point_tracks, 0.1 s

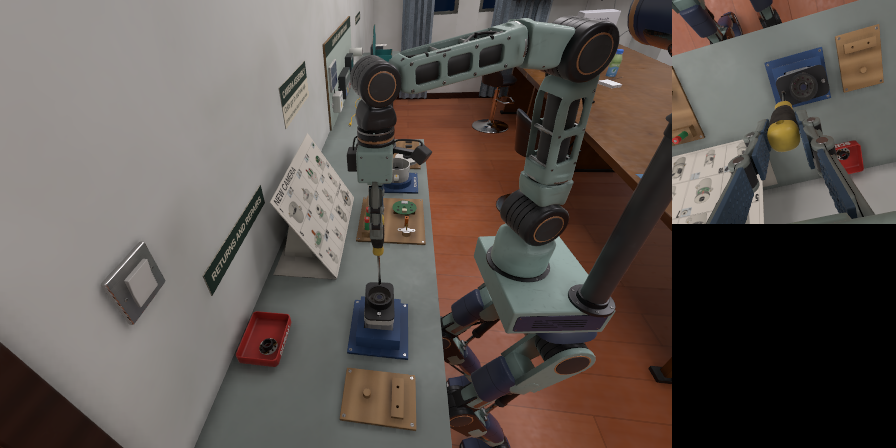R 84 -1 704, 8 79 61, -16 61 -77, 31. Base. Camera 731, -7 -79 -61
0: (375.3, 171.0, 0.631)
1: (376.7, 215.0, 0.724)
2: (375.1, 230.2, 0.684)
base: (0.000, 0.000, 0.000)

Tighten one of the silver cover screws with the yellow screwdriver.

0: (375.8, 171.5, 0.633)
1: (378.9, 220.0, 0.713)
2: (373.7, 225.1, 0.701)
